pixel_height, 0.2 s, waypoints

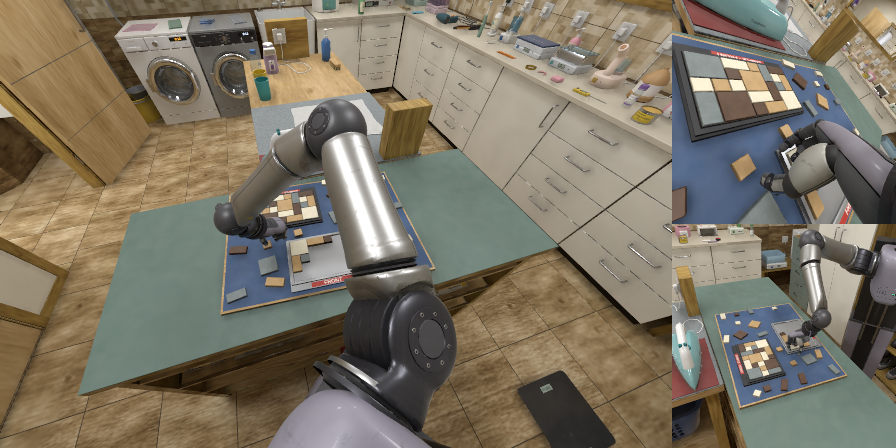R -183 573 390, -17 99 2, 77 12 63, 22, tips 12 15 104, 13 64 105, 5 37 62, -8 34 56. Base. Head -57 52. Camera 634, 0 79 61, 100 0 0

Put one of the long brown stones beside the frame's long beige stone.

R248227060501455490499t500500500i500500500m500500500r500500499 B500500501
